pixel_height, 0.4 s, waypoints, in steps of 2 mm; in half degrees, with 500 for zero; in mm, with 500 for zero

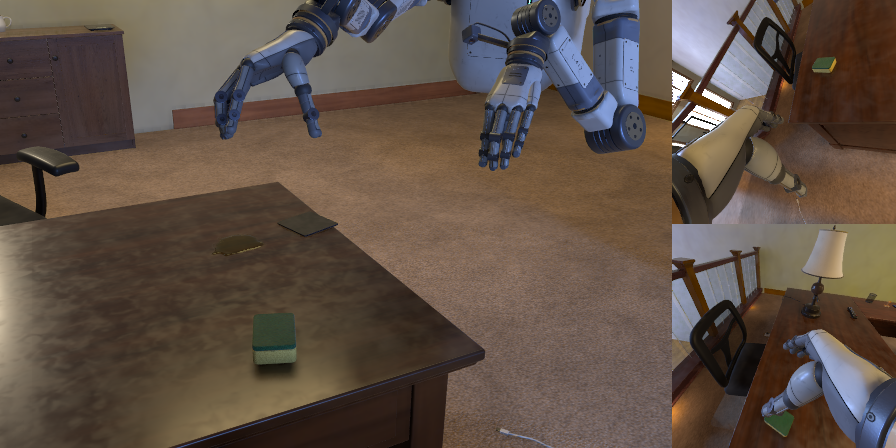R -80 219 821, 7 84 -54, -95 -12 -30, 94, tips 15 -8 124, 21 101 126, 4 102 125, -13 102 122, -28 101 104. L 263 319 1043, 0 100 0, 47 0 88, 96, tips 15 12 123, 21 -106 124, 4 -106 125, -13 -107 122, -28 -104 102. Camera 1286, 0 40 92, 100 0 0

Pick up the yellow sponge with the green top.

R275200483500500500500t500500500i500500500m500500500l500500500 L491207433
